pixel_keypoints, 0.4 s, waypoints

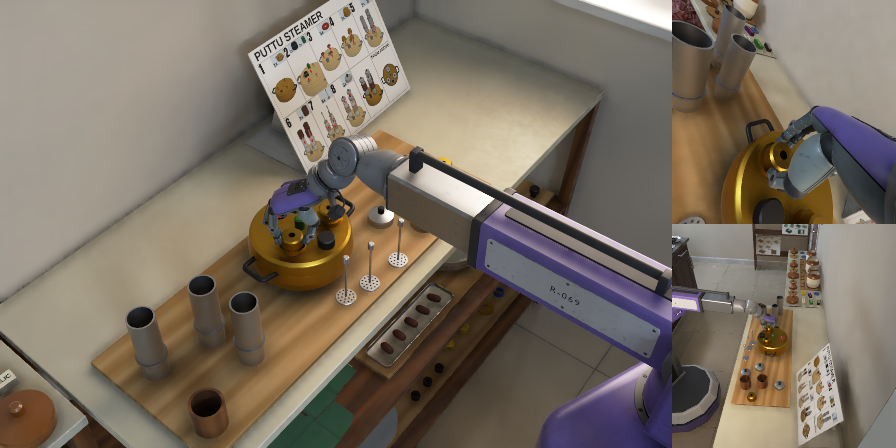R -84 24 1410, 0 70 72, -99 -11 11, 34, tips 15 20 122, 24 69 123, 7 70 123, -8 29 64, -17 31 56. Base. Camera 1148, -1 -70 -71

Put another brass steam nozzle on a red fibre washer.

R452448501462527495449509507t503520495i498489498m500489496r500500498l501500501 B500500500
